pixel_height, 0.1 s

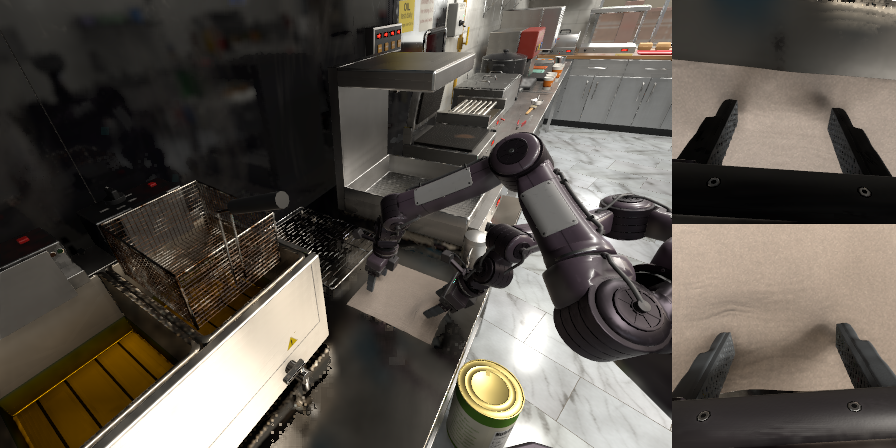R 227 696 622, -46 82 33, 58 0 81, 80. L 78 697 729, -14 99 10, 58 0 81, 71. Camera 720, -4 55 83, 100 7 0

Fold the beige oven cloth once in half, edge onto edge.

R433304015500500501481 L376281013500500500489
